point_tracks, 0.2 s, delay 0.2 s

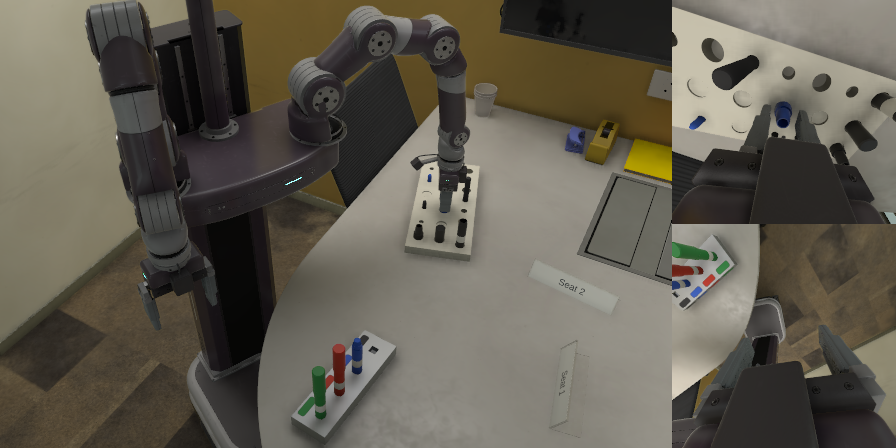R -269 148 1157, 1 76 65, -84 36 -40, 94. L 297 -60 1788, 1 76 65, -13 65 -75, 37. Base. Camera 1184, -1 -76 -65
0: (170.4, 258.0, 1.079)
1: (212.2, 294.0, 1.180)
2: (151.6, 320.7, 1.134)
10: (448.6, 164.9, 1.710)
11: (444.0, 207.5, 1.767)
12: (444.1, 194.4, 1.810)
base: (0.000, 0.000, 0.000)

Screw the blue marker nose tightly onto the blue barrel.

0: (170.3, 258.1, 1.078)
1: (212.0, 294.1, 1.180)
2: (151.5, 320.8, 1.134)
10: (448.3, 164.8, 1.710)
11: (443.9, 203.0, 1.780)
12: (443.9, 198.4, 1.795)
